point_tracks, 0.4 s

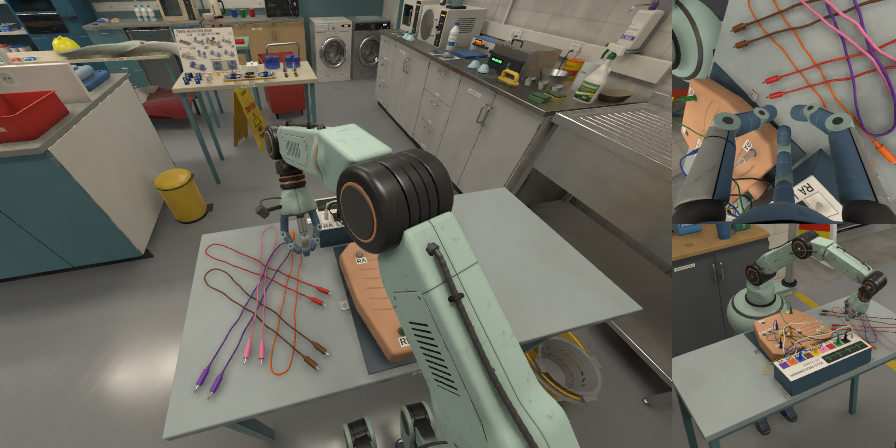R -75 59 612, 14 96 26, -24 -22 95, 20, tips 0 -18 147, 15 9 146, -16 9 147. Base. Head -13 46. Camera 587, 0 -70 -72
0: (295.3, 199.0, 0.581)
1: (305.3, 249.5, 0.593)
2: (303.2, 244.5, 0.631)
3: (0.000, -0.018, 0.147)
4: (0.015, 0.009, 0.146)
5: (-0.016, 0.009, 0.147)
base: (0.000, 0.000, 0.000)
head: (-0.224, 0.799)

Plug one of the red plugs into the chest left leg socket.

0: (284.2, 210.9, 0.590)
1: (304.7, 257.7, 0.597)
2: (299.6, 254.8, 0.634)
4: (0.016, 0.009, 0.147)
5: (-0.016, 0.010, 0.147)
head: (-0.223, 0.799)
